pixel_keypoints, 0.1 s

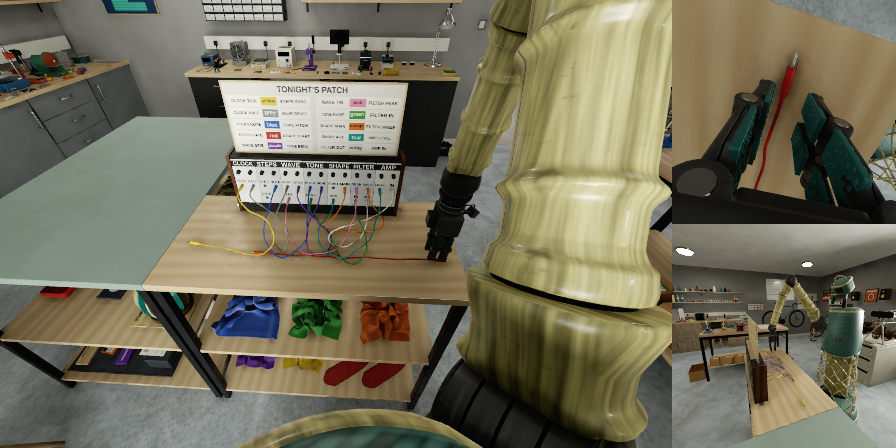R 284 74 797, -1 76 65, -7 64 -76, 28. Base. Head -37 40. Camera 621, 0 -76 -65

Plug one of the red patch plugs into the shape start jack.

R610491508597532503599548512 B500500500
